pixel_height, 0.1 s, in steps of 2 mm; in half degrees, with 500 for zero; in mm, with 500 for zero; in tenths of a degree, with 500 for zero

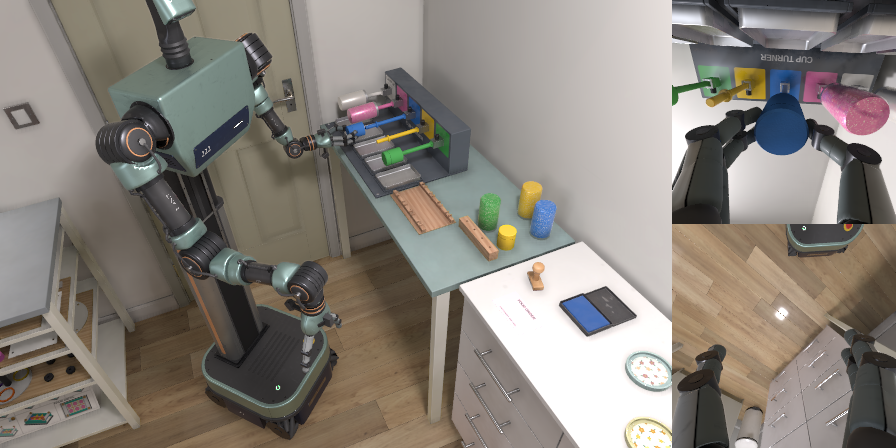R -146 1045 727, 0 100 0, 47 0 88, 126, tips 0 -75 146, 12 74 147, -12 74 147. L -47 1019 1674, 95 -2 31, -31 0 95, 42, tips 0 29 145, 12 -31 147, -12 -30 147. Base. Camera 1976, -7 66 74, 99 10 0

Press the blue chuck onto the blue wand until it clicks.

R320343466t500500500i500500500m500500500 L351130478500499499485t500467486i500528491m500527491 B500500500
